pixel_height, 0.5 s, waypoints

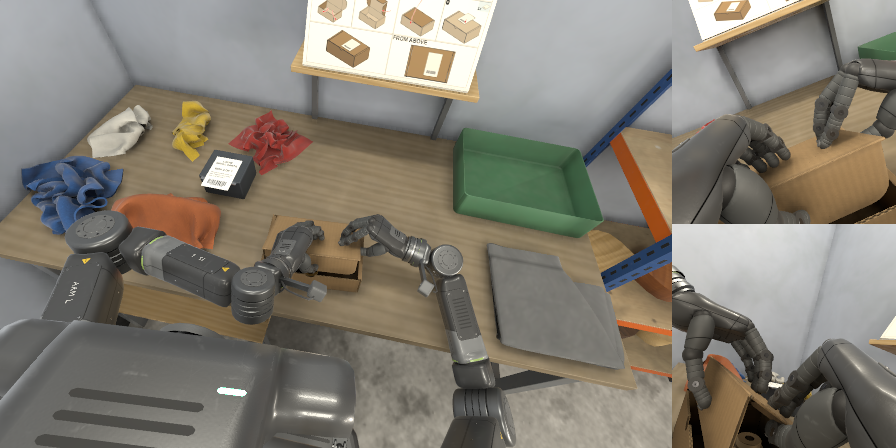R 59 610 359, -85 52 10, -43 -78 45, 7, tips 14 26 124, 21 48 125, 5 48 125, -12 46 121, -28 49 109. L -6 615 335, 38 87 31, -10 37 -92, 53, tips 15 -12 125, 21 -80 125, 4 -81 125, -12 -81 122, -28 -83 109. Base. Camera 734, 5 83 55, 100 -6 0

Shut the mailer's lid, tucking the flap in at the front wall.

R344244114509499495493t500512497i500496498m500494497r500500500l500500500 L315252108501500500486t500494499i500501500m500500501r500500500l500503500 B500500500
